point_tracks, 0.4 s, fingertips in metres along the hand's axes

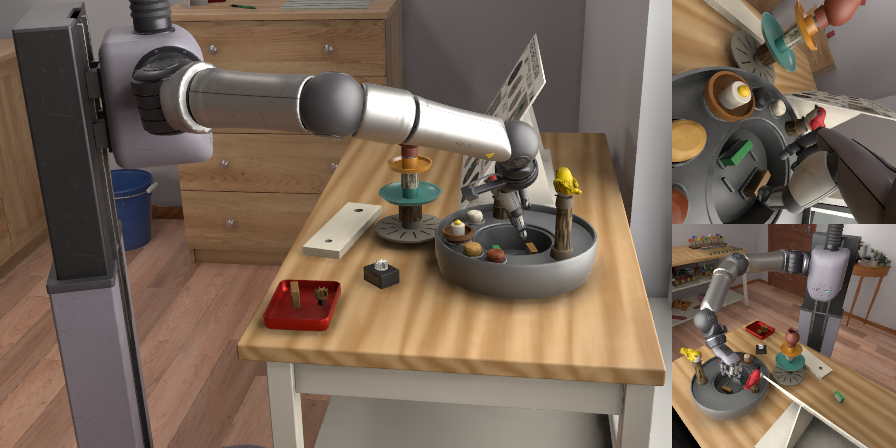R 298 4 1497, 30 87 38, -6 -38 92, 27, tips 13 12 104, 12 66 106, 5 37 61, -8 34 54. Base. Camera 672, -5 -92 -39
0: (499.4, 159.4, 1.452)
1: (520.3, 230.8, 1.476)
2: (513.2, 220.0, 1.519)
3 thumb: (0.013, 0.012, 0.104)
4 index: (0.012, 0.066, 0.106)
5 middle: (0.005, 0.037, 0.061)
6 ring: (-0.008, 0.034, 0.054)
base: (0.000, 0.000, 0.000)

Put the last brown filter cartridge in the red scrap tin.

0: (499.5, 169.2, 1.457)
1: (533.4, 234.9, 1.479)
2: (525.8, 223.7, 1.523)
4 index: (0.012, 0.066, 0.105)
6 ring: (-0.009, 0.034, 0.056)
